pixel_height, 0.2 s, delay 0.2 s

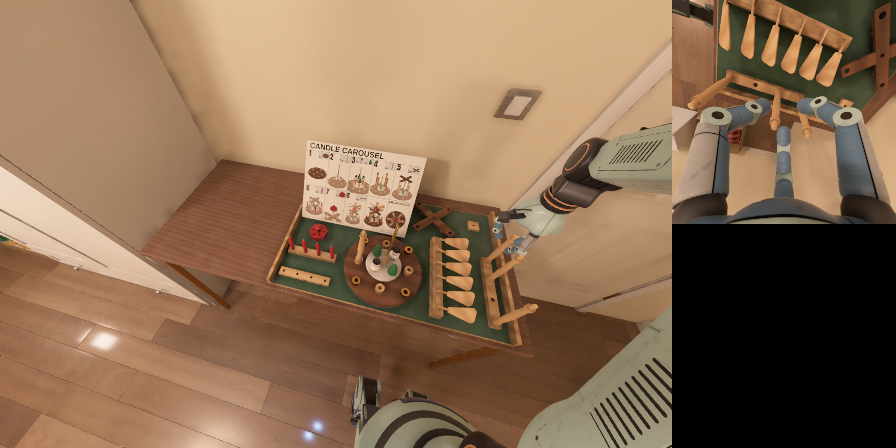R 454 499 310, 0 100 0, 42 0 91, 35, tips 0 -26 146, 23 13 147, -22 12 147. Base. Camera 744, 0 80 59, 100 0 0

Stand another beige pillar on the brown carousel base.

R528251216500497499499t500500500i500500500m499500500 B500500500
